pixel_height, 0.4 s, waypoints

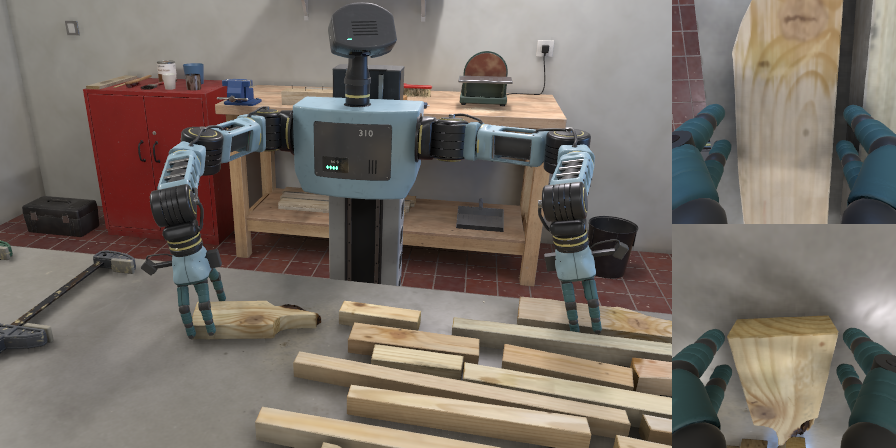R -249 583 973, 17 99 0, -2 0 100, 101, tips 19 -59 131, 19 59 131, -19 59 131, -19 -59 131. L 460 577 967, 26 96 -6, -26 1 -97, 101, tips 19 59 131, 19 -59 131, -19 -59 131, -19 59 132. Camera 614, 0 38 92, 100 1 0

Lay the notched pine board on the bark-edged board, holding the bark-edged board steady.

R206314025500500500501t500500500i500501500m500501500r500499500 L580315024i500500500m500499500
